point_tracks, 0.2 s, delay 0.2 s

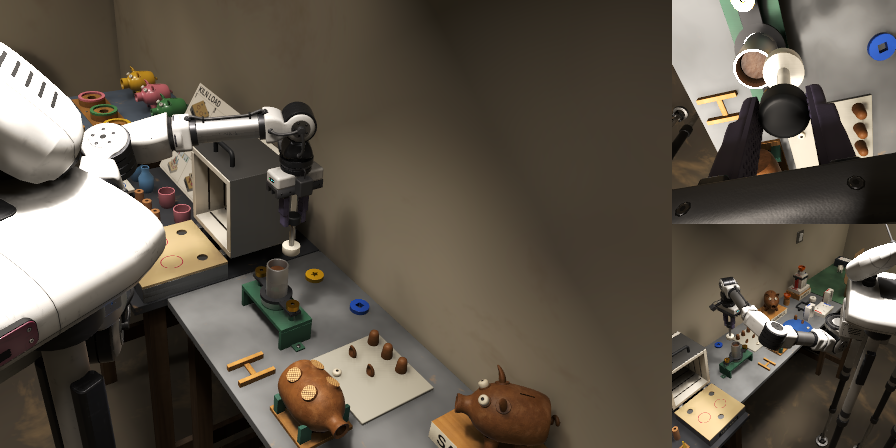R -93 -13 1396, -8 84 54, 82 -25 52, 33. Base. Camera 1012, 8 -84 -53
0: (294.8, 167.6, 1.332)
1: (281.4, 220.0, 1.383)
2: (302.3, 214.1, 1.410)
base: (0.000, 0.000, 0.000)

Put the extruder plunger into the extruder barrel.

0: (281.1, 176.3, 1.318)
1: (274.7, 227.2, 1.376)
2: (282.8, 224.9, 1.386)
